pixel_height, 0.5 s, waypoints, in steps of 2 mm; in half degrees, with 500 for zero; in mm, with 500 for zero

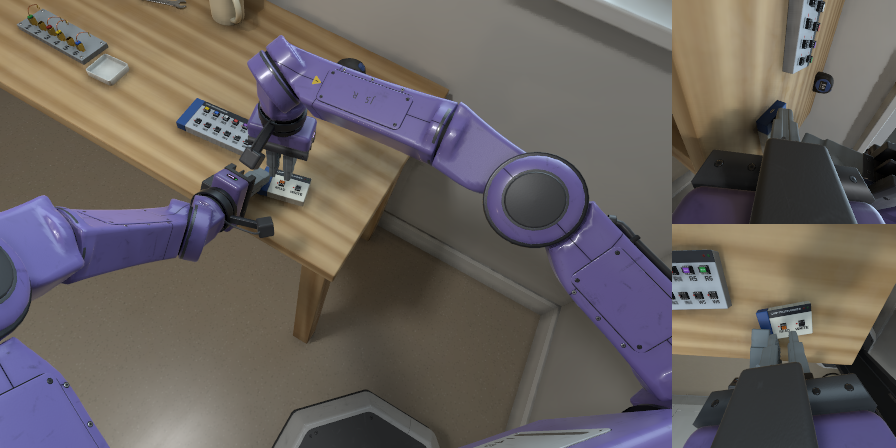R -22 593 421, 0 100 0, 97 1 -24, 15. L -61 633 429, 43 45 79, 25 -89 37, 0. Camera 1385, 11 88 47, 99 -12 0

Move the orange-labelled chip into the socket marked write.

R280177377499501500500 L260180368496500502500
